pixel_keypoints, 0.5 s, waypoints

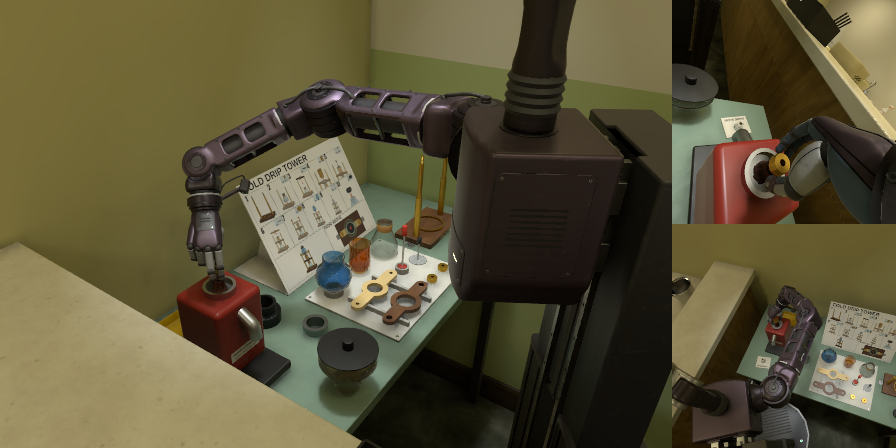R -228 88 1070, 1 86 50, 14 50 -86, 29, tips 13 18 104, 20 59 106, 6 59 105, -9 36 48, -18 35 43. Base. Camera 860, 0 -87 -50

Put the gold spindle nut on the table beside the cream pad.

R374483499392556496370574501t500500500i500502500m500501500r500499506l501498504 B500500500
